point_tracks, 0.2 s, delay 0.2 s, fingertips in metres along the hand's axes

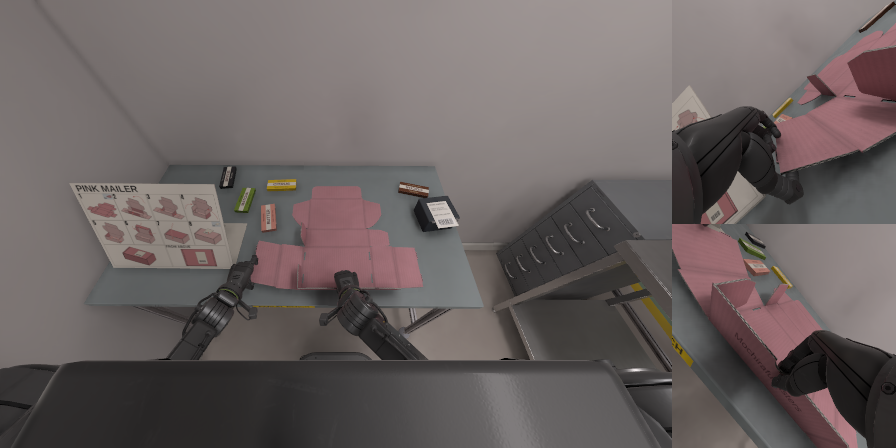R 17 196 689, 1 46 89, -21 -86 46, 0, tips 13 33 105, 17 43 106, 3 41 103, -10 38 102, -23 40 92. L -257 154 718, 5 16 99, -12 98 -15, 29, tips 13 -10 91, 13 -67 92, 5 -37 62, -8 -33 55, -18 -33 50. Base. Head 0 56. Camera 736, 0 -56 -83
0: (340.8, 276.8, 0.582)
1: (341.2, 289.9, 0.684)
2: (339.7, 283.4, 0.693)
3 thumb: (0.013, 0.033, 0.105)
4 index: (0.017, 0.043, 0.106)
5 middle: (0.003, 0.041, 0.103)
6 ring: (-0.010, 0.038, 0.102)
7 little: (-0.023, 0.040, 0.092)
10: (236.7, 273.4, 0.600)
11: (253.5, 278.9, 0.714)
12: (256.2, 263.4, 0.722)
13 thumb: (0.013, -0.010, 0.091)
14 index: (0.013, -0.067, 0.092)
15 middle: (0.005, -0.037, 0.062)
16 ring: (-0.008, -0.033, 0.055)
17 little: (-0.018, -0.033, 0.050)
base: (0.000, 0.000, 0.000)
head: (-0.001, 0.976)

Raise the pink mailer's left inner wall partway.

0: (340.7, 279.9, 0.589)
1: (341.3, 292.0, 0.692)
2: (339.9, 285.6, 0.701)
3 thumb: (0.017, 0.063, 0.089)
4 index: (0.016, 0.026, 0.097)
5 middle: (0.004, 0.037, 0.102)
6 ring: (-0.010, 0.036, 0.101)
10: (244.8, 264.1, 0.546)
11: (261.6, 271.4, 0.661)
12: (264.1, 255.0, 0.668)
13 thumb: (0.013, -0.011, 0.091)
15 middle: (0.005, -0.037, 0.063)
16 ring: (-0.008, -0.034, 0.055)
